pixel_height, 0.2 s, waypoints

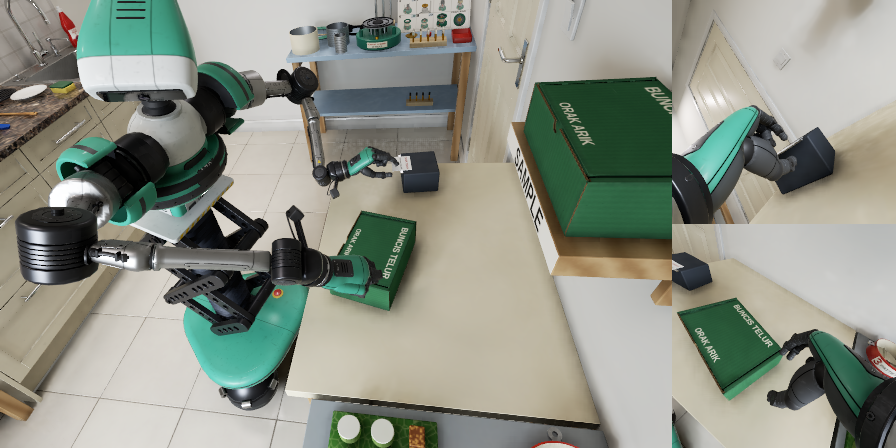R -41 637 496, -5 94 35, 99 1 11, 60, tips 15 9 124, 24 84 125, 6 84 126, -10 40 66, -22 39 59. L 96 705 975, 88 47 8, -47 88 -3, 17, tips 15 -25 124, 15 -69 125, 6 -44 75, -10 -40 66, -22 -39 60. Base. Camera 784, -8 69 72, 99 11 0

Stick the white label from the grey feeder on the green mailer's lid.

R350279147t500500500i500499500m500500500r500500499l500500500 L393168077500500500501t500500500i500500500m500500500r500500501l501500500 B500500500
